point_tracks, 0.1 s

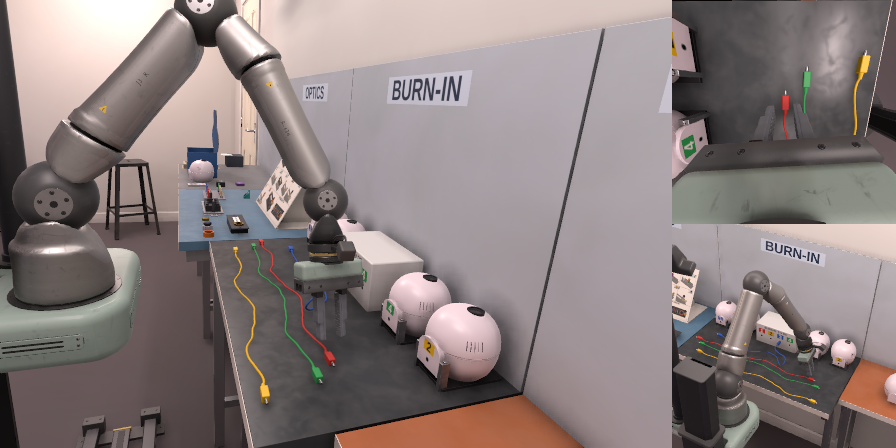R -9 183 718, 4 100 3, -90 5 -43, 26. Base. Camera 425, 7 -96 -27
0: (327.1, 260.0, 0.714)
1: (341.8, 327.1, 0.727)
2: (317.7, 331.4, 0.708)
base: (0.000, 0.000, 0.000)

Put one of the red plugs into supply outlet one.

0: (328.5, 265.6, 0.712)
1: (342.1, 333.6, 0.723)
2: (317.1, 336.8, 0.707)
